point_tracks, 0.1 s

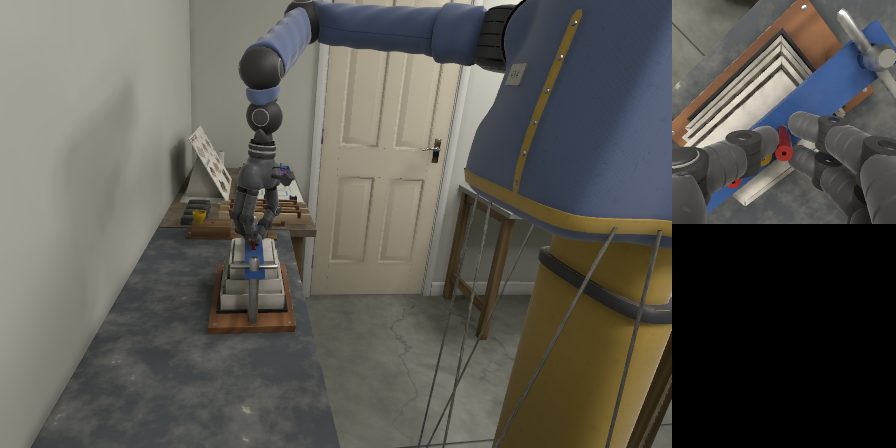R -185 19 999, -12 94 31, -55 19 -81, 7, tips 0 -16 176, 15 13 177, -15 14 178. Camera 551, 9 -94 -33
0: (259.0, 180.7, 0.963)
1: (259.6, 229.8, 1.010)
2: (251.5, 232.2, 0.989)
3: (0.000, -0.016, 0.176)
4: (0.015, 0.013, 0.177)
5: (-0.015, 0.014, 0.178)

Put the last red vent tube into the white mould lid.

0: (258.9, 183.4, 0.965)
1: (259.1, 232.4, 1.011)
2: (251.8, 234.6, 0.992)
3: (0.000, -0.015, 0.175)
5: (-0.015, 0.012, 0.177)
